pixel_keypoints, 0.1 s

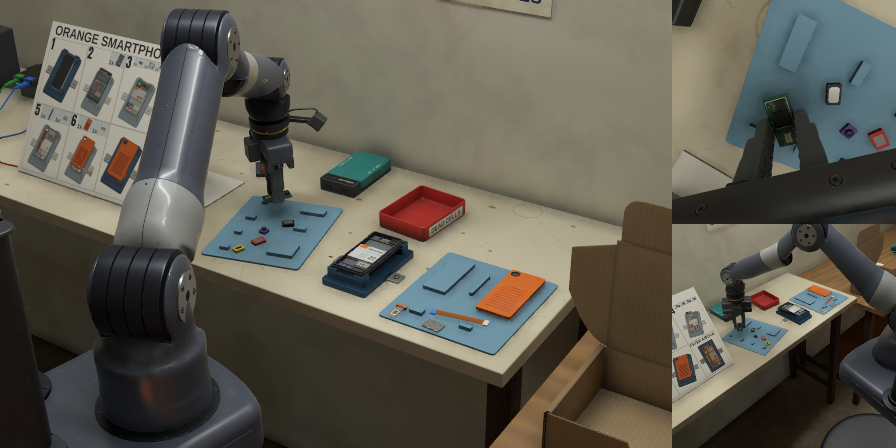R -107 -57 1991, 5 84 55, 33 50 -80, 22. Camera 963, -4 -87 -49

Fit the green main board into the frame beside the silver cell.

R441357473449423482452444486
